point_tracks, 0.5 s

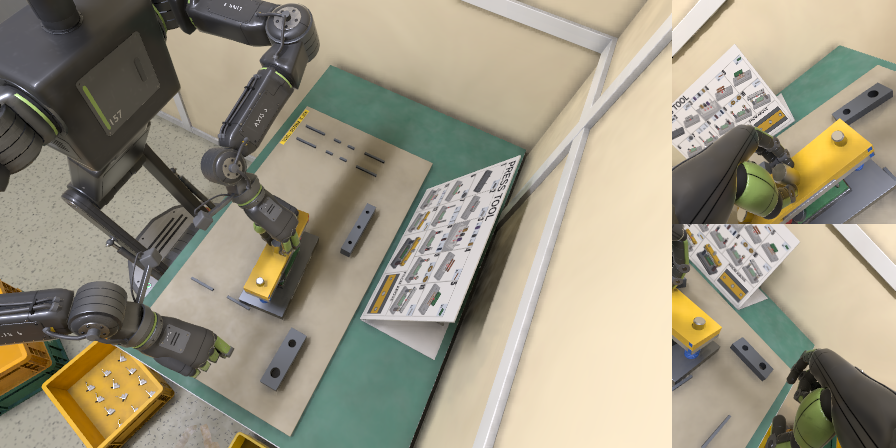R -242 227 757, -7 47 88, 96 26 -6, 26, tips 16 19 107, 17 75 108, 6 44 74, -10 40 66, -21 39 59. L -125 45 893, -5 48 87, -89 -42 18, 15, tips 15 -31 124, 24 -62 125, 7 -61 126, -10 -43 56, -22 -42 51. Base. Camera 972, 7 -46 -88
0: (185.6, 332.2, 0.651)
1: (190.1, 344.0, 0.759)
2: (213.9, 351.1, 0.756)
3: (0.016, 0.019, 0.107)
4: (0.017, 0.075, 0.108)
5: (0.006, 0.044, 0.074)
6: (-0.010, 0.040, 0.066)
7: (-0.021, 0.039, 0.059)
10: (272.0, 216.4, 0.788)
11: (269.6, 240.6, 0.896)
12: (283.9, 247.6, 0.889)
13: (0.015, -0.031, 0.124)
14: (0.024, -0.062, 0.125)
15: (0.007, -0.061, 0.126)
16: (-0.010, -0.043, 0.056)
17: (-0.022, -0.042, 0.051)
base: (0.000, 0.000, 0.000)

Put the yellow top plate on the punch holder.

0: (185.5, 332.1, 0.651)
1: (190.1, 344.0, 0.759)
2: (213.8, 351.1, 0.756)
4: (0.016, 0.076, 0.107)
6: (-0.010, 0.040, 0.065)
10: (272.2, 217.2, 0.790)
11: (268.7, 240.7, 0.899)
12: (285.0, 248.7, 0.891)
13: (0.014, -0.027, 0.124)
14: (0.024, -0.065, 0.125)
15: (0.006, -0.063, 0.126)
16: (-0.011, -0.042, 0.056)
17: (-0.021, -0.042, 0.051)
